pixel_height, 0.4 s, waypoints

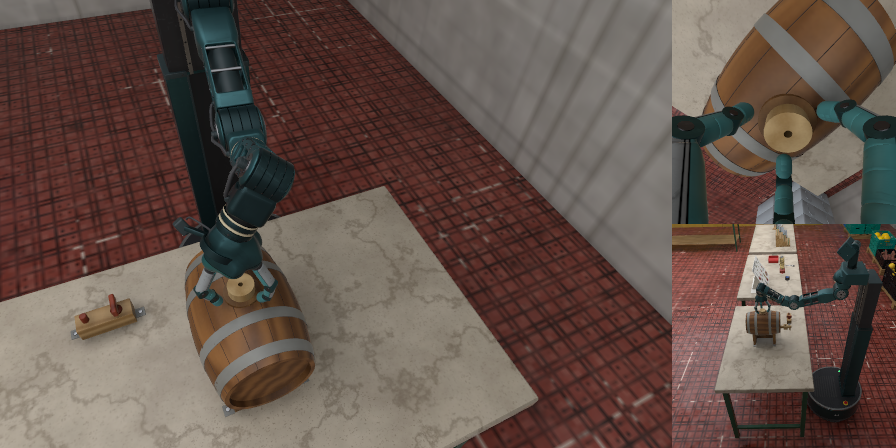R -128 702 440, 0 100 2, 79 -1 61, 70, tips 0 -42 153, 39 23 152, -36 21 152. Base. Camera 1015, 4 76 64, 100 -6 0

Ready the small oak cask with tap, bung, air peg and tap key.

R224277350499501500481t500509500i490494500m508496499 B500500500
